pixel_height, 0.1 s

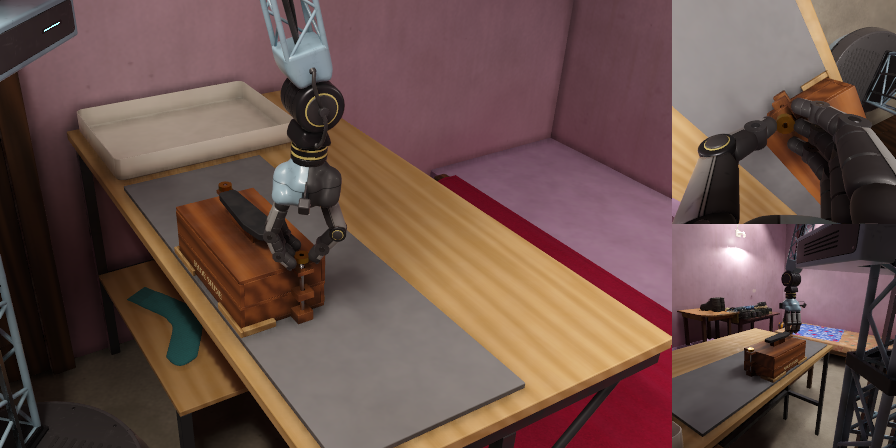R -45 731 1151, -6 100 0, -100 -6 8, 22, tips 0 -22 175, 30 18 177, 0 23 178, -30 17 177. Camera 891, 1 51 86, 100 -2 0

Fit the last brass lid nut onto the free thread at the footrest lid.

R304250159500500500485t500504499i500501500m500492498r500500500
